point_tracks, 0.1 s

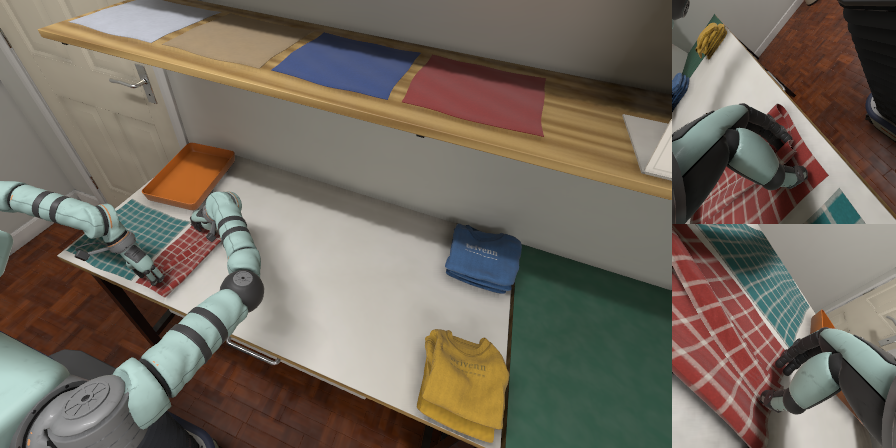R -406 21 1068, -8 55 83, -91 -38 17, 31, tips 13 17 104, 18 61 105, 3 61 105. L -519 150 943, -16 63 76, -91 -39 14, 31, tips 13 -18 104, 18 -61 105, 3 -61 105. Base. Camera 1641, 5 -67 -74
0: (195.1, 207.1, 0.969)
1: (212.1, 233.0, 1.064)
2: (198.3, 226.6, 1.073)
3: (0.013, 0.017, 0.104)
4: (0.018, 0.061, 0.105)
5: (0.003, 0.061, 0.105)
10: (134.5, 252.6, 0.852)
11: (139.2, 273.6, 0.947)
12: (154.8, 281.2, 0.940)
13: (0.013, -0.018, 0.104)
14: (0.018, -0.061, 0.105)
15: (0.003, -0.061, 0.105)
base: (0.000, 0.000, 0.000)

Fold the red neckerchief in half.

0: (192.2, 206.3, 0.971)
1: (209.3, 232.2, 1.066)
2: (195.7, 225.9, 1.075)
3: (0.013, 0.018, 0.104)
5: (0.004, 0.062, 0.105)
10: (131.8, 251.8, 0.853)
11: (136.7, 272.8, 0.947)
12: (152.2, 280.4, 0.941)
13: (0.013, -0.018, 0.105)
14: (0.018, -0.062, 0.105)
15: (0.003, -0.062, 0.105)
